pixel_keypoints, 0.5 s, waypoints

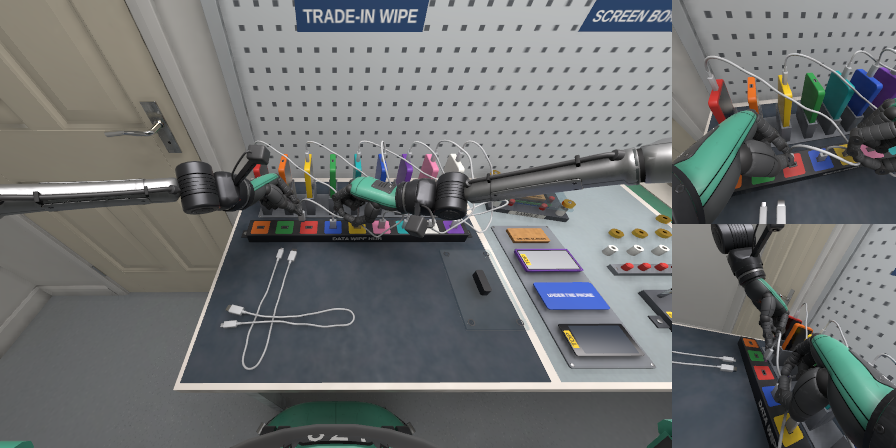R 13 -15 535, -51 50 70, -71 -71 -1, 0, tips 17 39 107, 19 52 108, 7 45 62, -10 43 56, -22 42 51. L -87 -35 551, 60 51 61, 10 71 -69, 0, tips 15 -41 125, 16 -55 126, 6 -44 67, -10 -41 60, -21 -40 54. Base. Head 0 43. Camera 487, 0 -67 -74

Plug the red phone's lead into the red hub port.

R543447536513501529505489529t501507496i501494497m500500500r500500500l500500500 L425431527466484523466475523t501493498i501507498m500500500r500500500l500500500 B500500500
